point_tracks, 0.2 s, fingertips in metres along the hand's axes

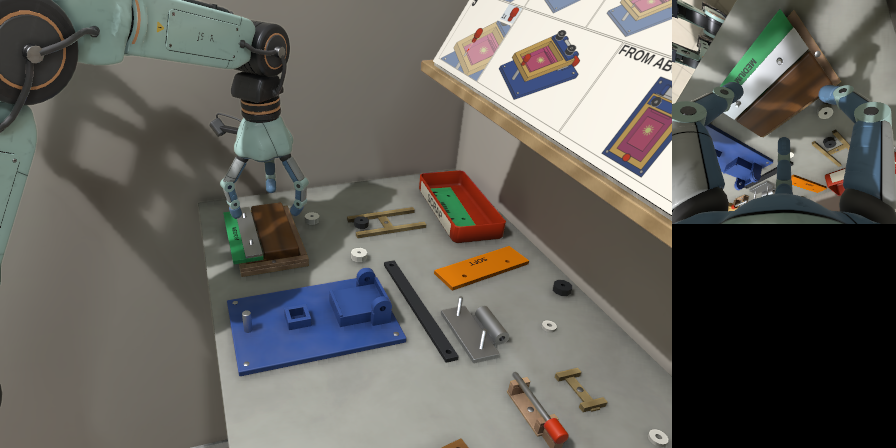R -112 -40 908, 1 85 53, 84 -29 45, 91, tips 0 -58 147, 45 26 147, -44 25 147. Base. Camera 523, 0 -85 -53
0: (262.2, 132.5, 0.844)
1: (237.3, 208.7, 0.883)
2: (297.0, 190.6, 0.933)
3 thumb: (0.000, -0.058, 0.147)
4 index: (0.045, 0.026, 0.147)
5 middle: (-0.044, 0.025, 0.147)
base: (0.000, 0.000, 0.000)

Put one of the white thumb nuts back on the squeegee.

0: (267.9, 131.1, 0.848)
1: (248.9, 206.3, 0.889)
2: (296.3, 189.6, 0.936)
3 thumb: (0.000, -0.050, 0.147)
4 index: (0.035, 0.020, 0.147)
5 middle: (-0.034, 0.019, 0.147)
